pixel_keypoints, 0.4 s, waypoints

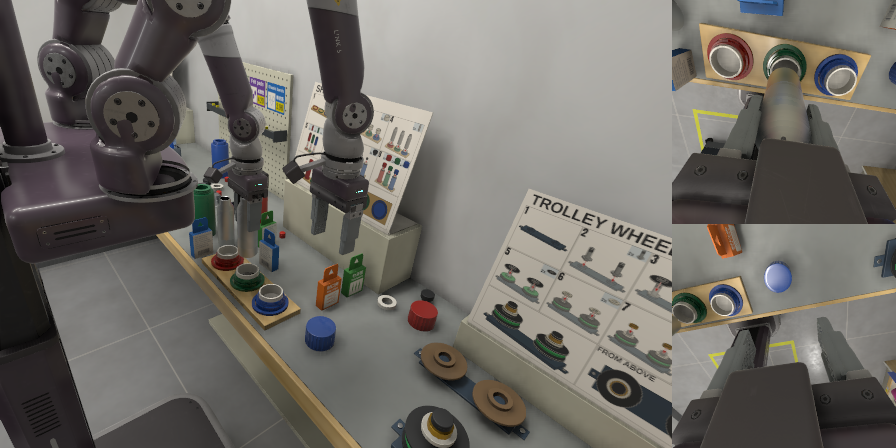R -7 23 666, -12 88 46, 65 42 -63, 69. L -206 -8 857, -11 88 46, 65 41 -64, 47. Base. Camera 598, 10 -88 -46

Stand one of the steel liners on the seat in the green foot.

R503424501480502501512534501 L411431505417510509405495501 B500500500
